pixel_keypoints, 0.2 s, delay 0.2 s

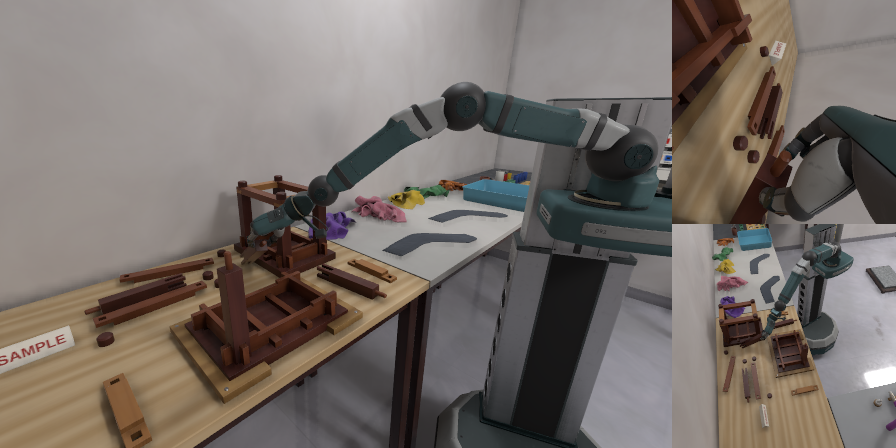R -204 53 880, -39 57 73, -87 3 -49, 16, tips 15 25 124, 16 67 125, 6 45 62. Base. Camera 1267, 0 -94 -33

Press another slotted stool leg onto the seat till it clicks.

R431454488429508468421507480t501512497i501489497m500500500
